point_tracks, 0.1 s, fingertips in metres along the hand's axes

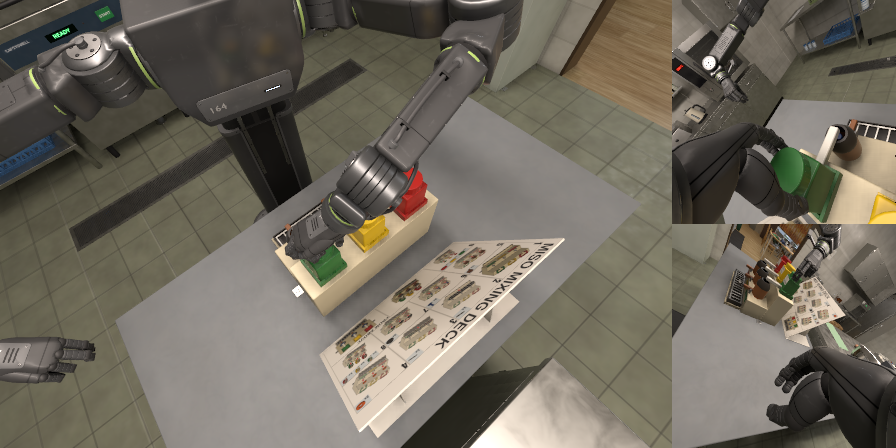R -451 228 555, 10 47 88, 99 -10 -7, 22, tips 13 22 104, 20 57 105, 6 56 105, -9 34 55, -18 33 50. L -29 40 564, 13 46 88, 97 -24 -1, 57, tips 12 -5 104, 20 -74 105, 5 -74 105, -8 -34 48, -18 -34 43. Base. Camera 750, -10 -47 -88
0: (7.5, 344.1, 0.450)
1: (65.6, 354.2, 0.556)
2: (88.0, 352.5, 0.554)
3 thumb: (0.013, 0.022, 0.104)
4 index: (0.020, 0.057, 0.105)
5 middle: (0.006, 0.056, 0.105)
6 ring: (-0.009, 0.034, 0.055)
7 little: (-0.018, 0.033, 0.050)
10: (304.2, 212.3, 0.459)
11: (339.4, 240.6, 0.563)
12: (297.5, 250.8, 0.564)
13 thumb: (0.012, -0.005, 0.104)
14 index: (0.020, -0.074, 0.105)
15 middle: (0.005, -0.074, 0.105)
16 ring: (-0.008, -0.034, 0.048)
17 little: (-0.018, -0.034, 0.043)
base: (0.000, 0.000, 0.000)

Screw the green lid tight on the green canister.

0: (7.3, 344.3, 0.450)
1: (65.3, 354.3, 0.556)
2: (87.8, 352.7, 0.554)
7 little: (-0.018, 0.033, 0.049)
10: (304.1, 210.9, 0.457)
11: (333.4, 231.3, 0.571)
12: (300.5, 258.8, 0.553)
13 thumb: (0.013, -0.004, 0.105)
14 index: (0.020, -0.073, 0.105)
15 middle: (0.005, -0.073, 0.105)
16 ring: (-0.009, -0.034, 0.051)
17 little: (-0.017, -0.033, 0.047)
